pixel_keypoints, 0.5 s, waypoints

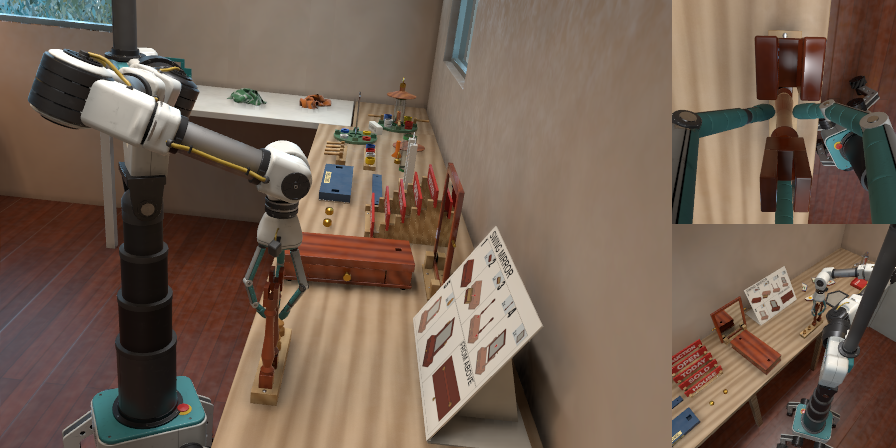R -117 166 1211, -10 92 39, -85 -28 45, 22, tips 0 -17 199, 15 8 200, -16 9 199. Base. Camera 784, 9 -92 -39

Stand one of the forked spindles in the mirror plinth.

R442548502446636503430627501t500500500i501500500m501500500 B500500500
